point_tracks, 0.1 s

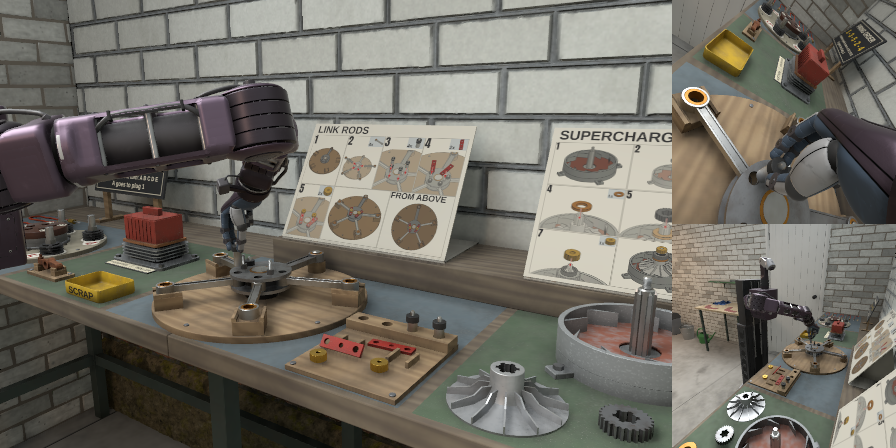R -191 40 1078, 1 98 21, -61 -16 78, 14, tips 12 25 105, 21 50 106, 5 53 105, -8 35 48, -18 35 43. Base. Camera 384, -1 -98 -22
0: (231.8, 181.6, 1.053)
1: (239.3, 245.7, 1.065)
2: (231.0, 242.3, 1.091)
3: (0.012, 0.025, 0.105)
4: (0.021, 0.050, 0.106)
5: (0.005, 0.053, 0.105)
6: (-0.008, 0.035, 0.048)
7: (-0.018, 0.035, 0.043)
base: (0.000, 0.000, 0.000)

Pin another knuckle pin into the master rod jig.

0: (231.9, 183.7, 1.052)
1: (237.8, 247.0, 1.071)
2: (232.9, 244.9, 1.086)
3: (0.014, 0.036, 0.102)
4: (0.019, 0.044, 0.104)
5: (0.005, 0.048, 0.103)
